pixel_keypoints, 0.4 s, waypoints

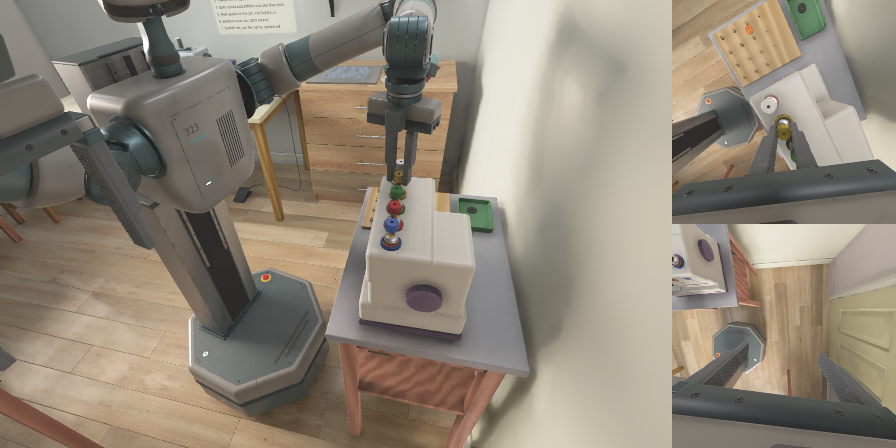R -233 56 298, 7 75 66, -44 62 -66, 128. L 135 -102 704, 7 75 65, 84 31 -45, 24. Base. Camera 693, -7 -75 -66

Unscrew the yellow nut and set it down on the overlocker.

R142422500 L565347498569424519554430479 B500500500
